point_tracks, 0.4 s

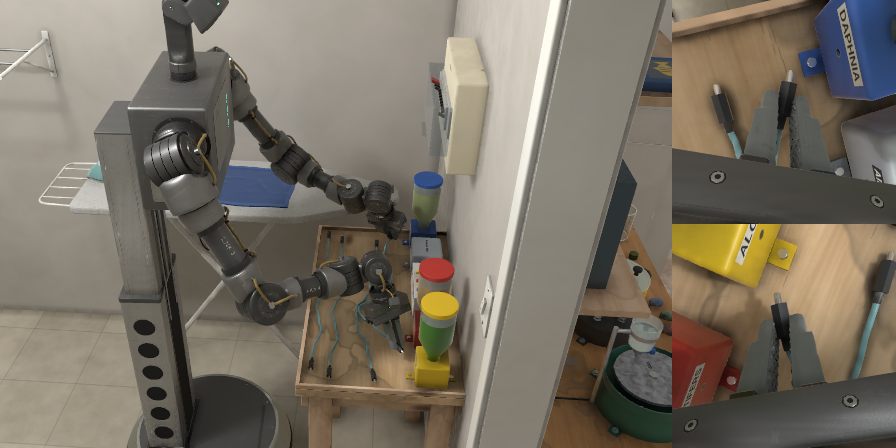R 154 303 1773, 26 94 21, -85 33 -41, 11. L 177 34 2172, 26 54 80, 85 26 -45, 11. Base. Camera 1298, 2 -83 -56
0: (383.7, 298.5, 1.748)
1: (400.2, 339.1, 1.780)
2: (390.4, 344.0, 1.767)
10: (383.7, 212.6, 2.076)
11: (395.9, 235.1, 2.165)
12: (387.2, 232.5, 2.179)
base: (0.000, 0.000, 0.000)

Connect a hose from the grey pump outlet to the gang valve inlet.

0: (378.9, 279.0, 1.807)
1: (397.7, 314.0, 1.853)
2: (393.2, 318.5, 1.842)
10: (380.0, 211.0, 2.075)
11: (394.9, 236.8, 2.151)
12: (390.4, 234.5, 2.164)
